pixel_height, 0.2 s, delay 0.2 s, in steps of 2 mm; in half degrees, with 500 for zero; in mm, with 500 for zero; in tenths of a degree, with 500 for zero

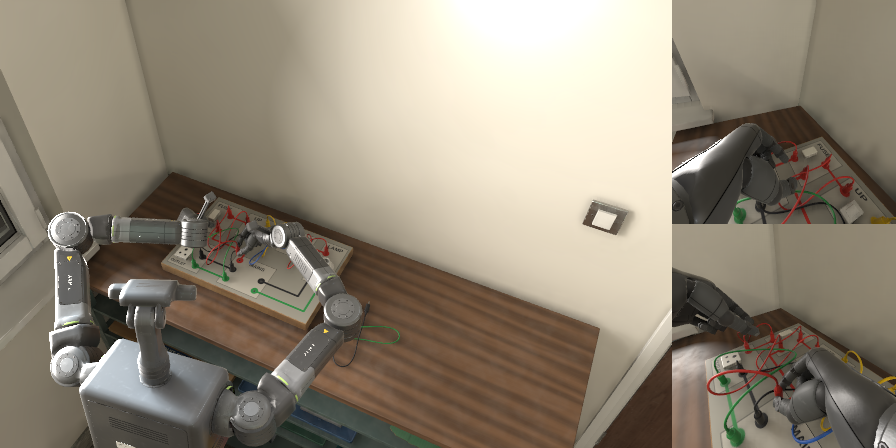R -267 1438 1217, -61 78 -16, -25 1 97, 1, tips 14 35 124, 17 58 125, 6 44 65, -10 42 58, -22 41 52. L -366 1370 1267, 35 77 54, 84 0 -54, 12, tips 15 -28 125, 15 -65 126, 6 -43 74, -10 -41 66, -22 -39 59. Base. Camera 2364, 1 74 68, 100 -2 0

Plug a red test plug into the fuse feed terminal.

R239251457503500499499t502515495i502486495m500501498r499501498l500501499 L205221497500500500501t500500500i499500499m500500500r500500500l501500499 B500500500
